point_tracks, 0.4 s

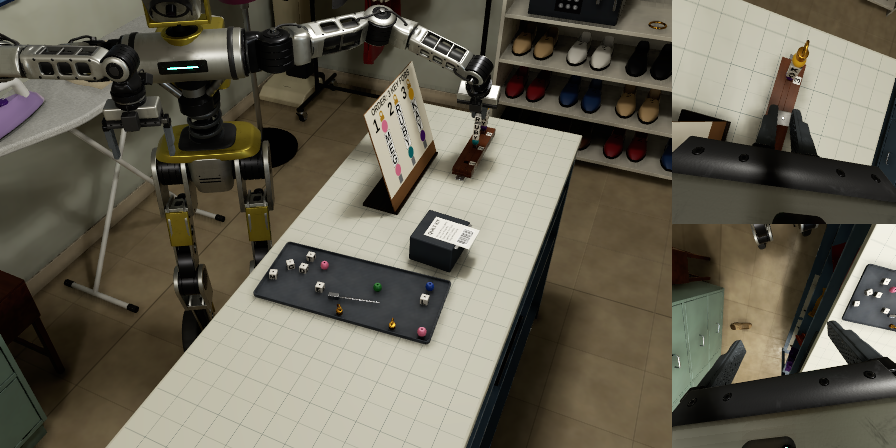R -422 -161 1431, 4 77 64, 100 -7 2, 110. L 411 -318 1872, 20 39 90, 93 21 -30, 17. Base. Camera 1113, -4 -77 -64
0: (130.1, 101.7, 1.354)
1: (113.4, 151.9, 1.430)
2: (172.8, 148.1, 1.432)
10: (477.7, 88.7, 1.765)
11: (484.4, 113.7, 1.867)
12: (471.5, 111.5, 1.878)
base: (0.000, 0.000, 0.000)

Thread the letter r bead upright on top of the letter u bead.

0: (130.0, 101.7, 1.354)
1: (113.4, 151.9, 1.430)
2: (172.7, 148.1, 1.432)
10: (477.4, 91.0, 1.769)
11: (483.1, 115.6, 1.872)
12: (472.3, 113.8, 1.882)
